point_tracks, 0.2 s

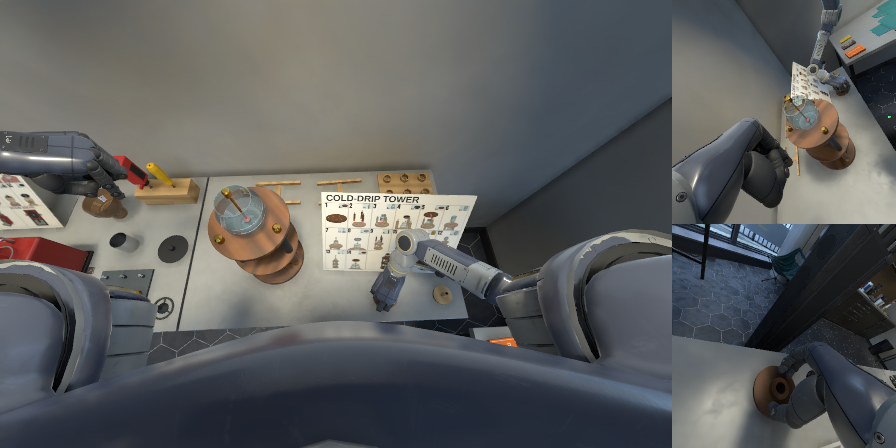R 161 231 775, -1 43 90, -46 80 -38, 43, tips 16 16 124, 24 75 125, 7 75 125, -10 40 66, -22 39 59. L -384 -54 424, 5 39 92, -92 37 -11, 0, tips 21 -44 81, 17 -47 124, 6 -44 74, -10 -40 67, -22 -39 60. Base. Head -3 66. Camera 828, 0 -41 -91
0: (393.6, 288.4, 0.667)
1: (388.9, 286.2, 0.787)
2: (381.3, 304.4, 0.763)
3: (0.016, 0.016, 0.124)
4: (0.024, 0.075, 0.125)
5: (0.007, 0.075, 0.125)
6: (-0.010, 0.040, 0.066)
7: (-0.022, 0.039, 0.059)
10: (33.8, 145.5, 0.313)
11: (109.8, 194.4, 0.423)
12: (121.5, 190.3, 0.425)
13: (0.021, -0.044, 0.081)
14: (0.017, -0.047, 0.124)
15: (0.006, -0.044, 0.074)
16: (-0.010, -0.040, 0.067)
17: (-0.022, -0.039, 0.060)
base: (0.000, 0.000, 0.000)
head: (-0.051, 1.150)

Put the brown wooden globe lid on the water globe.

0: (393.8, 288.3, 0.668)
1: (388.4, 287.4, 0.787)
2: (381.9, 303.3, 0.765)
3: (0.015, 0.021, 0.124)
4: (0.024, 0.071, 0.125)
5: (0.007, 0.070, 0.125)
10: (33.7, 145.5, 0.313)
11: (109.8, 194.4, 0.422)
12: (121.4, 190.3, 0.425)
13: (0.021, -0.045, 0.081)
14: (0.017, -0.048, 0.125)
15: (0.006, -0.044, 0.075)
